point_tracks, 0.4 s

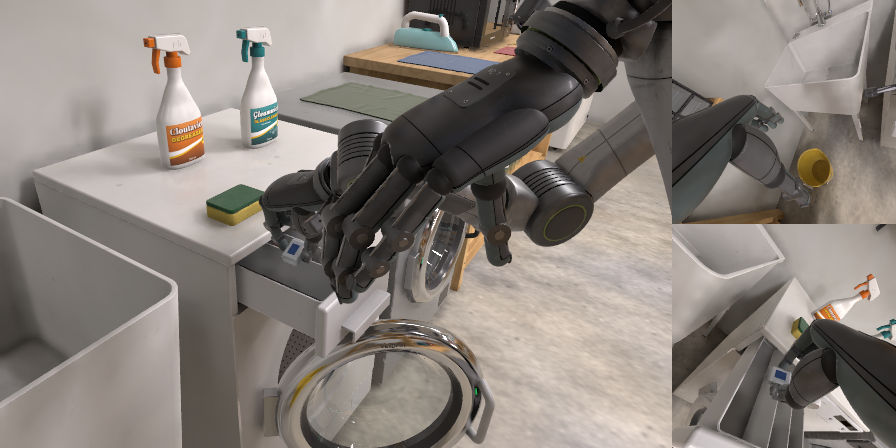R -71 36 807, -2 70 72, -83 -41 37, 16, tips 18 29 148, 19 72 150, 8 53 75, -12 51 66, -26 50 60. L 69 26 405, -4 87 49, 98 -7 21, 114, tips 18 13 147, 25 -124 148, 5 -124 149, -15 -125 145, -33 -123 122. Camera 1291, 4 -87 -49
0: (287.2, 189.7, 0.721)
1: (299.8, 250.4, 0.800)
2: (281.8, 240.8, 0.813)
3: (0.018, 0.029, 0.148)
4: (0.019, 0.072, 0.150)
5: (0.008, 0.053, 0.075)
6: (-0.012, 0.051, 0.066)
7: (-0.026, 0.050, 0.060)
10: (442.7, 108.8, 0.346)
11: (496.8, 248.8, 0.419)
12: (339.6, 262.7, 0.391)
13: (0.018, 0.013, 0.147)
14: (0.025, -0.124, 0.148)
15: (0.005, -0.124, 0.149)
16: (-0.015, -0.125, 0.145)
17: (-0.033, -0.123, 0.122)

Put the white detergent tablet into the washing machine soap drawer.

0: (288.3, 223.5, 0.747)
1: (297.1, 277.8, 0.828)
2: (287.1, 272.4, 0.836)
3: (0.019, 0.039, 0.146)
4: (0.019, 0.061, 0.147)
5: (0.007, 0.053, 0.075)
7: (-0.025, 0.049, 0.061)
10: (442.6, 108.8, 0.346)
11: (496.7, 248.8, 0.419)
12: (339.6, 262.6, 0.391)
